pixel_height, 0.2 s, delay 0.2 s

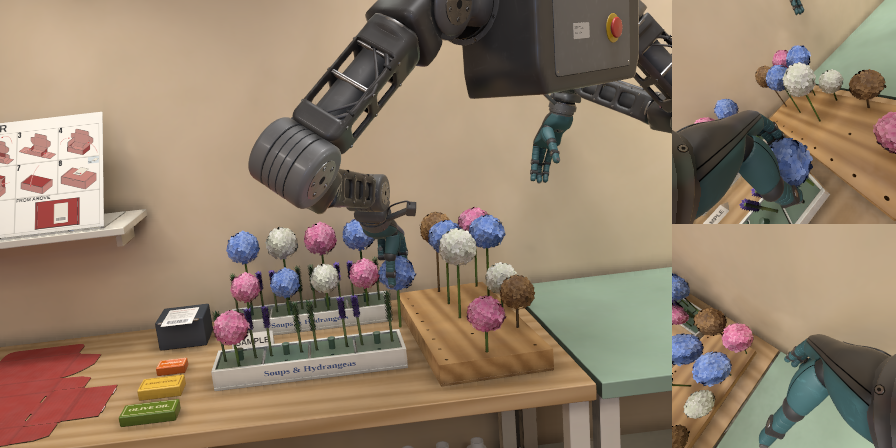R 487 277 1638, -19 83 -52, -20 48 85, 96, tips 15 -12 123, 21 106 124, 4 106 125, -13 107 122. L 79 412 1333, 1 100 0, -28 1 -96, 61, tips 15 -6 125, 24 -82 126, 7 -82 125, -10 -41 61. Base. Camera 617, -2 21 98, 99 11 0

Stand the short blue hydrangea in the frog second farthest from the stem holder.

R545167340500500500500 L345280203500485500485t500497500i500502500m500502500r500500501 B500500500
